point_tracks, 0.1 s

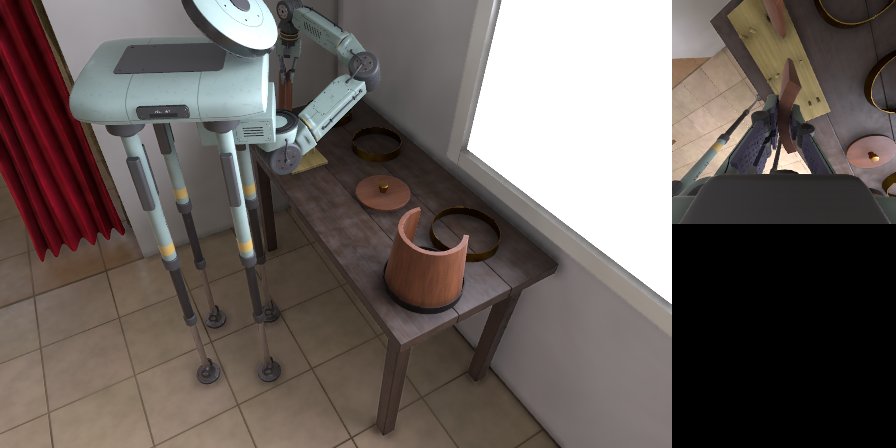R -178 -536 1746, -11 71 69, 99 9 7, 13. Base. Camera 1103, 1 -73 -69
0: (287.7, 45.1, 1.663)
1: (281.9, 76.5, 1.745)
2: (290.9, 77.4, 1.747)
base: (0.000, 0.000, 0.000)

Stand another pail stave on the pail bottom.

0: (298.8, 50.8, 1.632)
1: (294.2, 82.2, 1.717)
2: (299.6, 83.3, 1.715)
